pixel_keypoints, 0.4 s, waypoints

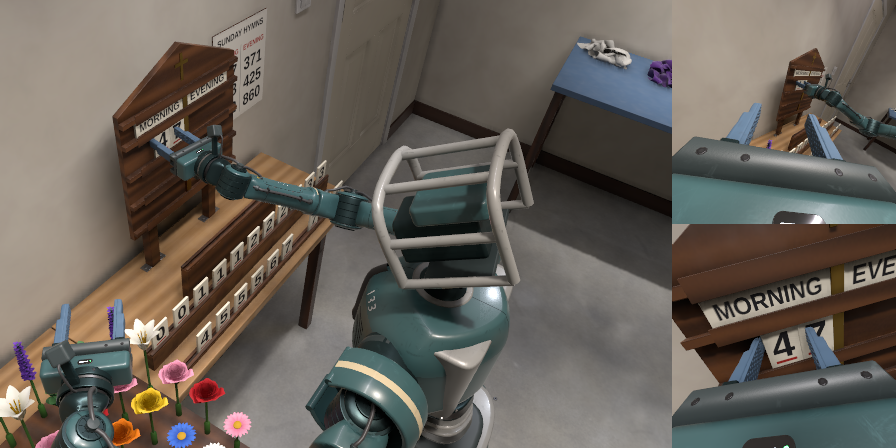R -380 -193 1316, -78 -50 37, 61 -48 63, 58. L -363 131 871, -23 -67 71, 96 -6 26, 62. Base. Camera 1212, 13 -72 -68

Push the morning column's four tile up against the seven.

R376417499327389501351371497 L252732500 B500500500
